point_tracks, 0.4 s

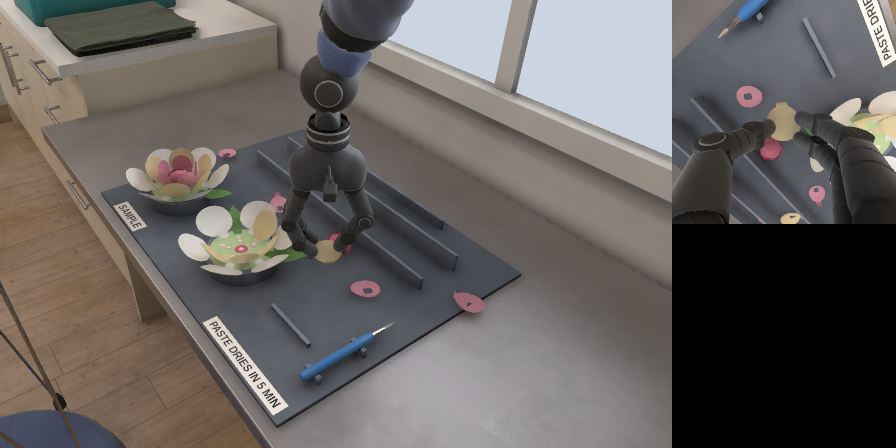R -15 27 875, -2 80 60, -100 -2 -1, 23, tips 0 -22 176, 15 23 178, -15 23 178. Base. Camera 634, 3 -80 -60
0: (326.5, 175.6, 0.803)
1: (339.0, 240.2, 0.875)
2: (311.9, 239.5, 0.875)
3: (0.000, -0.022, 0.176)
4: (0.015, 0.023, 0.178)
5: (-0.015, 0.023, 0.178)
base: (0.000, 0.000, 0.000)

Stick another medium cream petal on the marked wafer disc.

0: (331.0, 209.1, 0.764)
1: (342.8, 272.9, 0.838)
2: (316.7, 274.3, 0.834)
3: (0.000, -0.020, 0.175)
4: (0.015, 0.022, 0.177)
5: (-0.015, 0.022, 0.177)
